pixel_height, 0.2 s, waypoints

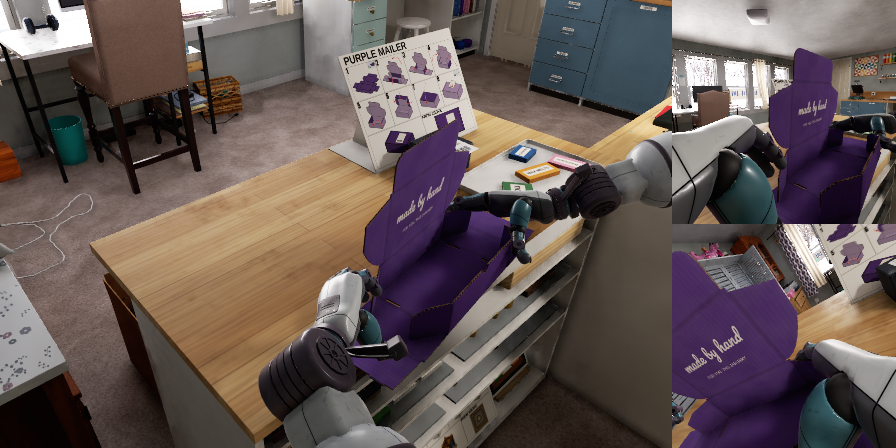R 273 606 820, -66 40 -63, -68 3 73, 119, tips 21 -38 135, 30 152 137, 6 155 137. L 65 581 582, 49 75 44, 25 36 -90, 80, tips 21 -8 153, 30 -108 154, 6 -108 154. Base. Camera 652, 0 57 82, 100 0 0

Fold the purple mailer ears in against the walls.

R475240046t500500500i500500501m500499499 L378320067498487486520t500511500i500489500m500489500 B500500500
